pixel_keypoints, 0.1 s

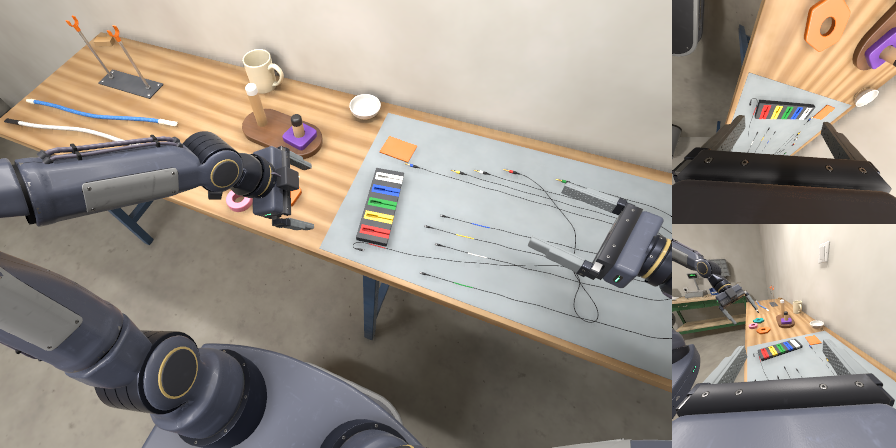R 343 -12 581, -75 -45 48, 63 -70 33, 110. L -59 -55 712, 53 15 84, -5 -98 21, 110. Camera 744, -7 -50 -86

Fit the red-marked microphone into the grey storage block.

R804543500698532500734446500 L449441506481437510481503518
